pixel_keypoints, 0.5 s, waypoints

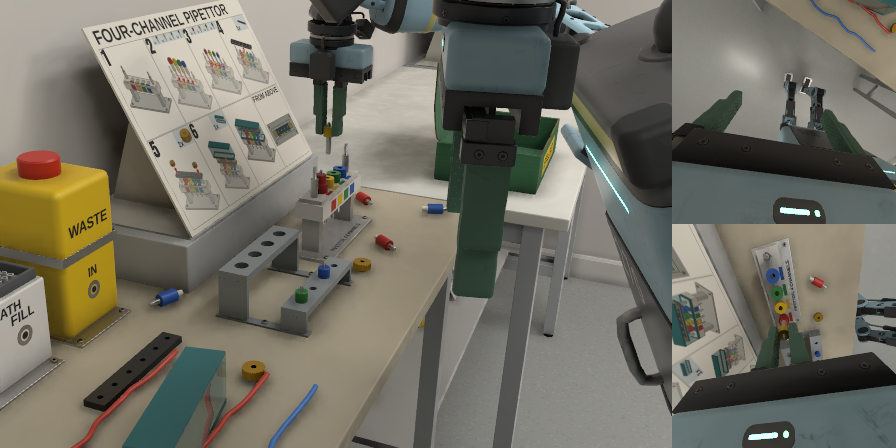R -10 -144 1181, -3 92 38, 93 16 -32, 14. L 78 3 467, -4 92 38, 10 -37 92, 110. Base. Camera 502, 4 -92 -38

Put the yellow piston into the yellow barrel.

R494268520485385518497387522 L654194500 B500500500
